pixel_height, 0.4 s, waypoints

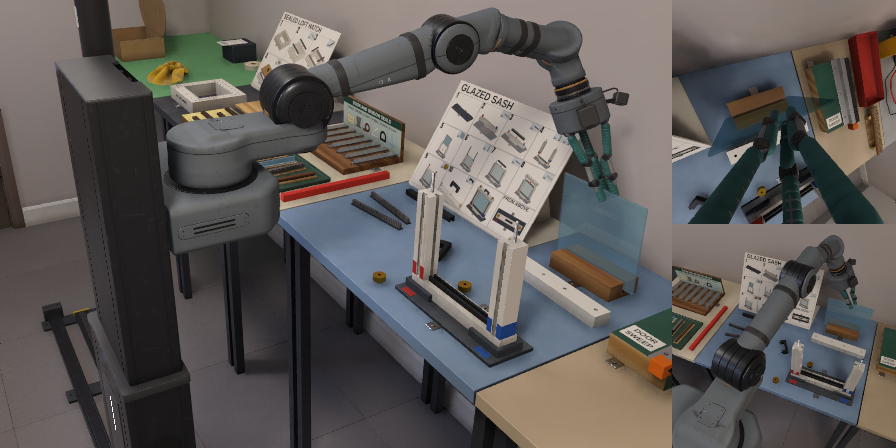R 531 567 1259, 38 89 -27, 74 -46 -48, 13. Base. Camera 769, 1 45 89, 100 -1 0

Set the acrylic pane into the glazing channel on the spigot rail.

R607191199500500499487 B500500500
